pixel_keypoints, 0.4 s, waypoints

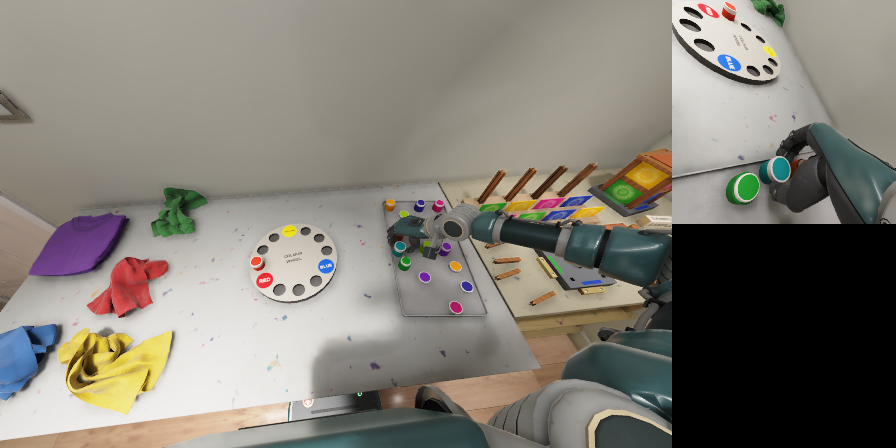R 206 69 712, 4 59 80, -77 -49 40, 33, tips 14 22 124, 24 71 125, 6 71 125, -10 43 56, -22 42 51. Base. Camera 654, 0 -61 -79

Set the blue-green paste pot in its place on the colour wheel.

R572500513572542508554525513t501495500i500505500m500505500r500499504l501498505 B500500500
